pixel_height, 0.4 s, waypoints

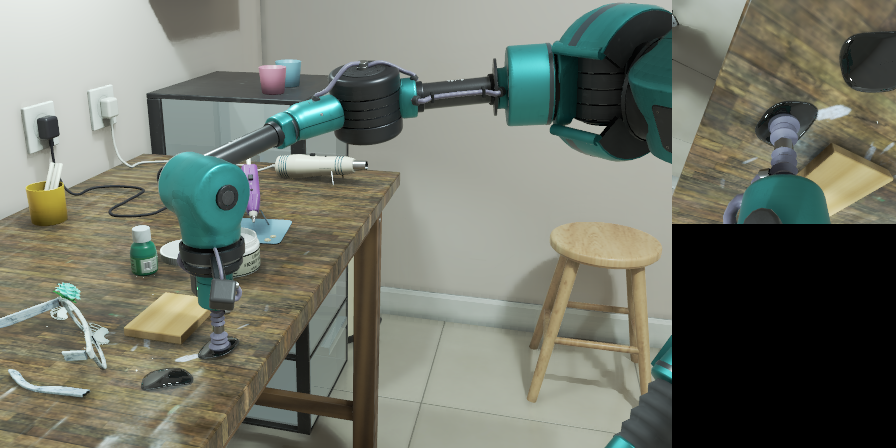R -132 401 703, 1 100 0, -88 1 -48, 0. Camera 406, 0 34 94, 100 0 0

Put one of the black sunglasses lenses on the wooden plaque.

R219347001500500500500
